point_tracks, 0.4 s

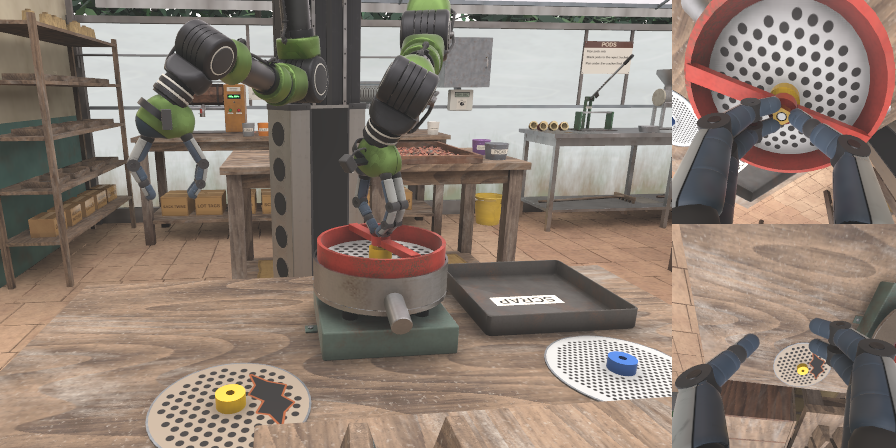R -276 -58 829, 0 97 25, 94 -9 34, 50, tips 0 -34 146, 12 33 147, -12 33 147. L 75 4 848, 6 98 19, -66 -10 74, 7, tips 0 13 144, 12 -12 145, -12 -10 146. Base. Camera 1189, 0 -97 -26
0: (164.5, 115.3, 0.798)
1: (148.4, 189.8, 0.817)
2: (192.1, 187.2, 0.840)
3: (0.000, -0.034, 0.146)
4: (0.012, 0.033, 0.147)
5: (-0.012, 0.033, 0.147)
10: (375.5, 154.6, 0.825)
11: (372.8, 224.2, 0.858)
12: (384.3, 225.9, 0.838)
13: (0.000, 0.013, 0.144)
14: (0.012, -0.012, 0.145)
15: (-0.012, -0.010, 0.146)
base: (0.000, 0.000, 0.000)

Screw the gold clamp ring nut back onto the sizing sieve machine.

0: (164.4, 115.4, 0.798)
1: (148.4, 190.0, 0.816)
2: (192.1, 187.3, 0.840)
10: (383.1, 155.0, 0.826)
11: (381.8, 224.5, 0.857)
12: (378.5, 226.5, 0.839)
13: (0.000, 0.003, 0.141)
14: (0.012, -0.007, 0.143)
15: (-0.012, -0.003, 0.144)
